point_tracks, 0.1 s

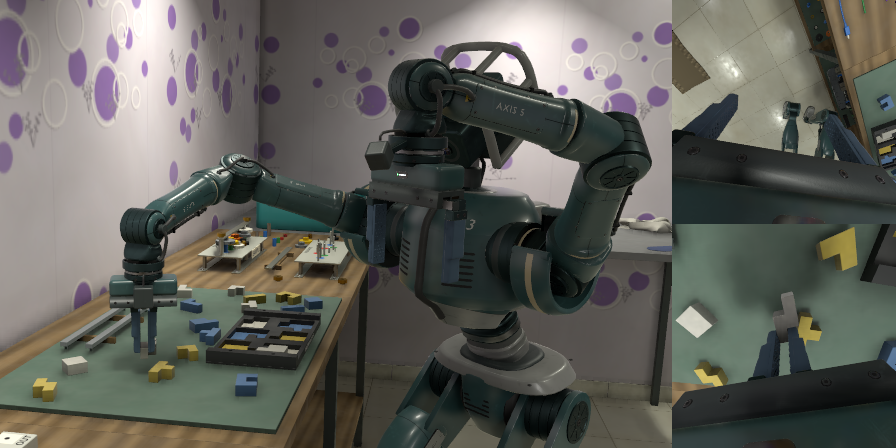R -334 210 1299, -4 98 17, 97 -1 24, 12. L 91 46 898, -3 99 17, -66 -15 74, 110. Base. Camera 499, 3 -99 -17
0: (142.7, 276.5, 1.278)
1: (133.6, 343.9, 1.295)
2: (152.9, 343.1, 1.303)
10: (415.7, 161.6, 0.878)
11: (373.1, 251.7, 0.946)
12: (452.4, 271.8, 0.850)
base: (0.000, 0.000, 0.000)

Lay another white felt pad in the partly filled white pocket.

0: (162.2, 271.4, 1.297)
1: (154.1, 337.1, 1.319)
2: (171.1, 337.9, 1.318)
10: (415.5, 161.5, 0.878)
11: (372.9, 251.6, 0.946)
12: (452.2, 271.7, 0.850)
